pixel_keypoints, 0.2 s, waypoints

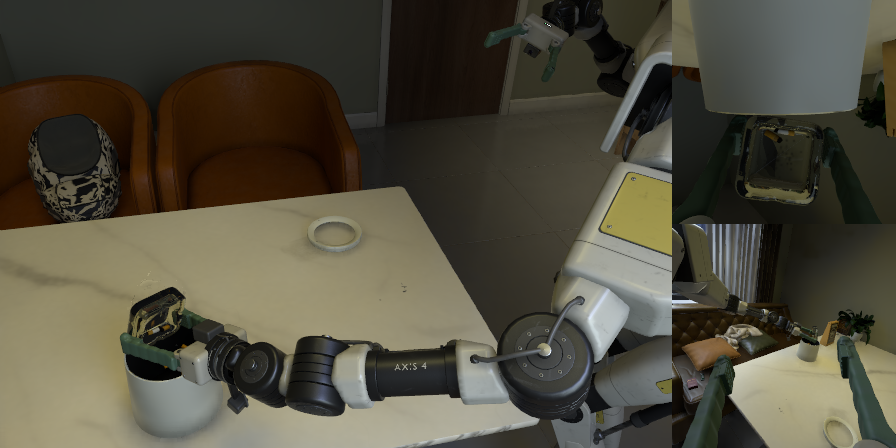R 378 -347 1205, -57 52 -63, -78 -58 23, 124. L -289 171 942, -80 -14 59, -60 30 -74, 88. Camera 1608, 0 -82 -57

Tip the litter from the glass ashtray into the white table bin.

R701221500 L375702510300681505344639491
